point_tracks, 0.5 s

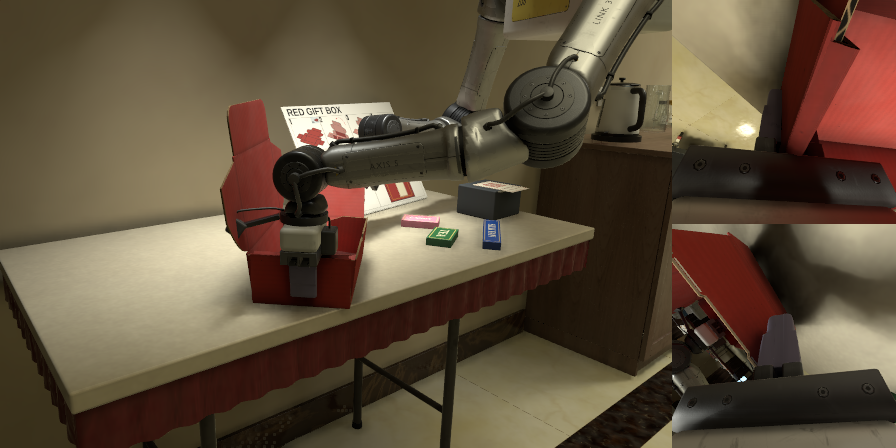R 26 -56 1119, -41 85 -34, 42 50 75, 0. L -47 94 810, -1 96 28, 13 -27 95, 9. Base. Camera 338, 1 -96 -27
0: (369.9, 149.7, 1.159)
1: (345.7, 193.4, 1.111)
2: (349.6, 198.6, 1.127)
10: (303.2, 208.3, 0.777)
11: (305.6, 281.8, 0.824)
12: (302.0, 289.1, 0.796)
base: (0.000, 0.000, 0.000)

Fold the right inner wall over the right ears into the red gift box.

0: (345.0, 133.7, 1.100)
1: (333.4, 180.8, 1.039)
2: (335.3, 186.2, 1.057)
10: (304.2, 211.4, 0.779)
11: (305.8, 286.0, 0.821)
12: (303.3, 291.0, 0.802)
